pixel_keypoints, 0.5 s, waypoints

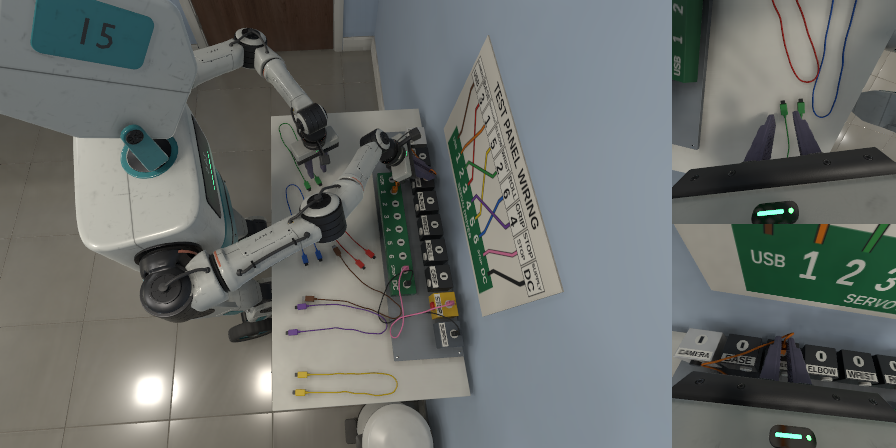R 283 -154 1107, 71 20 67, 7 93 -36, 11. L -59 -166 1133, 0 35 93, -87 46 -18, 33. Base. Camera 1069, 1 -36 -93

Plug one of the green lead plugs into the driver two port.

R568404498590419497592427501 L482408539477442535491432535 B500500500
